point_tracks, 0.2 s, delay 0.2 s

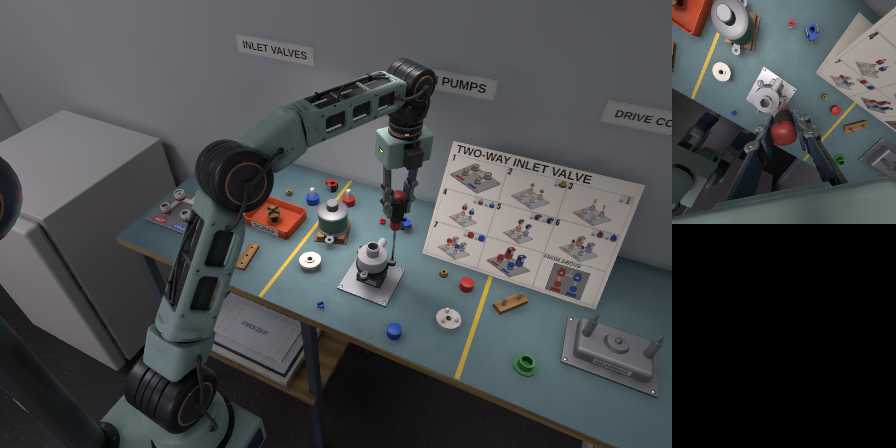R 132 -41 967, 1 74 68, 93 -26 26, 31. Base. Camera 868, -2 -74 -68
0: (401.1, 157.7, 0.886)
1: (385.6, 207.0, 0.960)
2: (406.5, 201.2, 0.974)
base: (0.000, 0.000, 0.000)

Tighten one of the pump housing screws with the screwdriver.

0: (401.3, 158.6, 0.887)
1: (392.3, 203.2, 0.973)
2: (400.8, 206.1, 0.965)
